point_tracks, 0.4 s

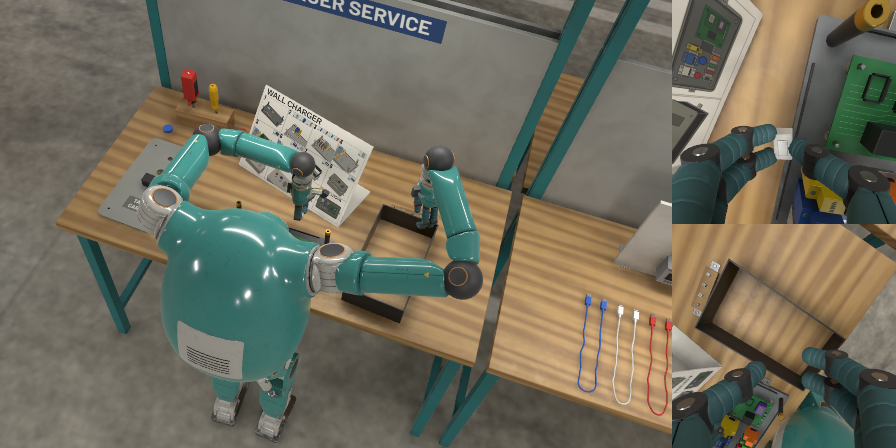R 231 -23 1778, -8 57 82, 24 81 -54, 30, tips 0 -24 146, 12 23 147, -12 23 146. L -113 -33 2045, -8 58 81, -18 79 -58, 9, tips 0 12 144, 12 -14 146, -12 -13 147. Base. Camera 1737, 8 -58 -81
0: (428.6, 187.6, 1.680)
1: (416.9, 207.4, 1.791)
2: (422.6, 222.2, 1.764)
3: (0.000, -0.024, 0.146)
4: (0.012, 0.023, 0.147)
5: (-0.012, 0.023, 0.146)
10: (300.3, 188.6, 1.948)
11: (298.0, 216.0, 2.037)
12: (299.9, 208.8, 2.053)
13: (0.000, 0.012, 0.144)
14: (0.012, -0.014, 0.146)
15: (-0.012, -0.013, 0.147)
base: (0.000, 0.000, 0.000)

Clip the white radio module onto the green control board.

5: (-0.012, 0.022, 0.146)
10: (309.3, 212.1, 1.897)
11: (306.6, 238.0, 1.988)
12: (308.7, 232.9, 2.000)
13: (0.000, -0.025, 0.118)
14: (0.012, 0.020, 0.126)
15: (-0.012, 0.023, 0.125)
